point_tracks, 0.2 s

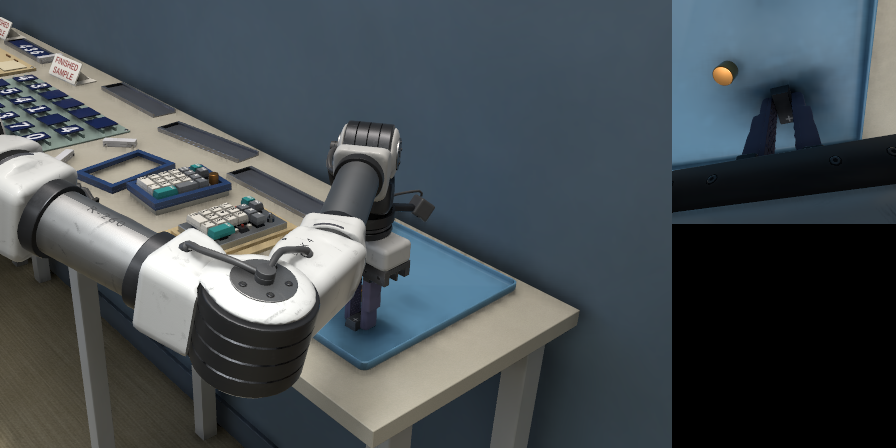R 31 115 1053, -3 89 45, 71 34 -62, 17. Base. Camera 593, 3 -89 -45
0: (364.1, 229.5, 0.999)
1: (349.1, 307.5, 1.064)
2: (370.3, 319.3, 1.041)
base: (0.000, 0.000, 0.000)

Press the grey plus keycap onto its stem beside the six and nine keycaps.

0: (364.7, 217.7, 0.992)
1: (350.5, 297.4, 1.056)
2: (370.0, 308.1, 1.035)
